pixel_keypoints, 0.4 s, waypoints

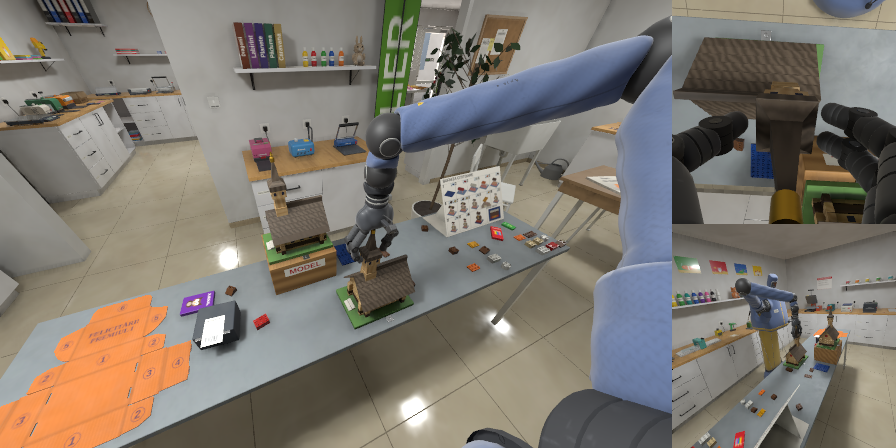R 109 84 704, 1 79 61, -92 24 -30, 68, tips 0 -46 174, 15 44 175, -15 44 175. Base. Camera 765, 0 -80 -61

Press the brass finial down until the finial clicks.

R537497511545537509521548509t500500500i500500500m500500500 B500500500
